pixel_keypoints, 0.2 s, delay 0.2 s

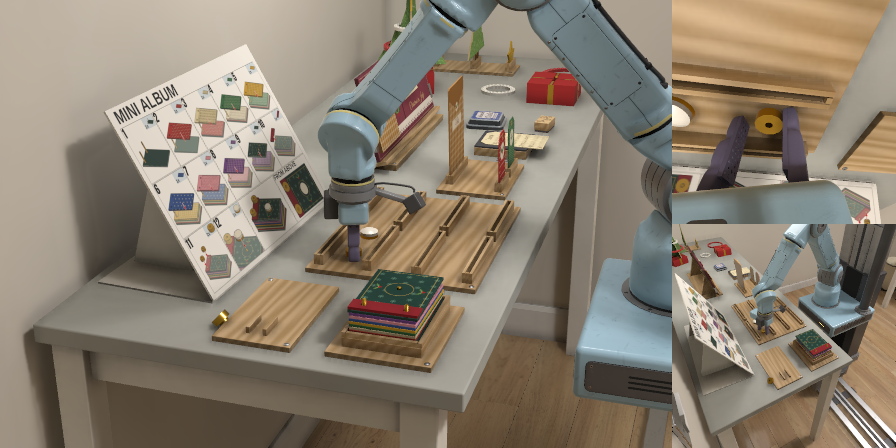R 27 42 1672, 2 92 38, 0 38 -92, 36. Camera 683, -2 -93 -38

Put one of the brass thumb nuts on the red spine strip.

R516428500516532496517548504
